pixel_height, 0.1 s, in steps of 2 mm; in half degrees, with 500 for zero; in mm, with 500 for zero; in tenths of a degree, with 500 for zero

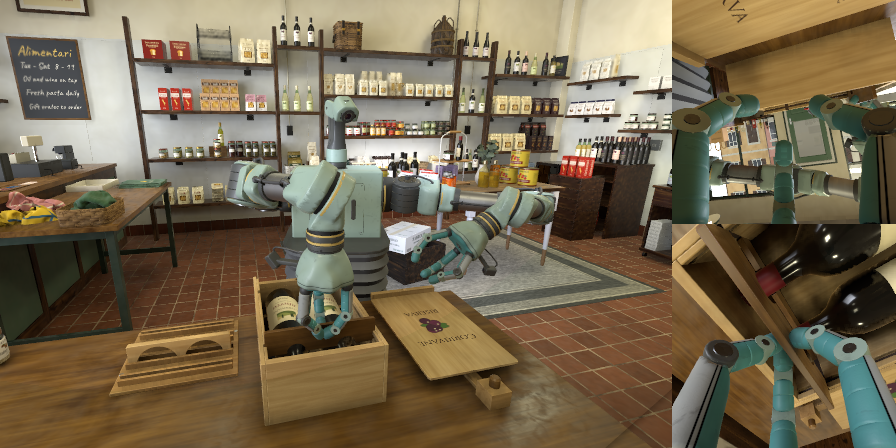R -21 331 529, -3 100 4, 72 -1 69, 2, tips 0 -8 145, 13 6 146, -5 2 145. L 201 309 738, -81 57 -14, 32 24 -91, 50, tips 0 33 146, 29 -16 147, -28 -16 147. Base. Camera 1282, 0 27 96, 100 0 0

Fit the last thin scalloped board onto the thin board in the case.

R322342463499500500498t500512493i481490489m517492488 L425268486500500500501t500500500i500500500m500500500 B500500500
